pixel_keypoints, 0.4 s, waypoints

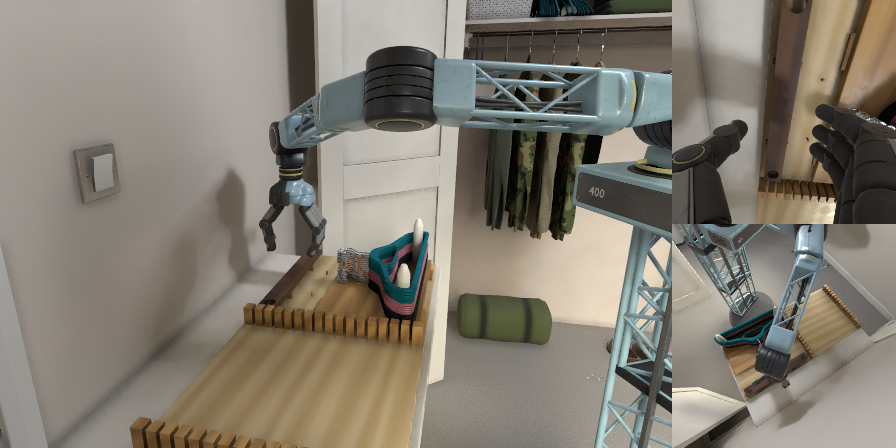R -109 53 1253, 2 96 29, 99 3 -17, 88, tips 0 -62 176, 30 50 178, 0 50 178, -30 50 178. Base. Camera 541, -1 -96 -30

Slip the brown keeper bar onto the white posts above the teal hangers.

R455472505440535507474539503t500508500i500496500m500495500r500494500 B500500500
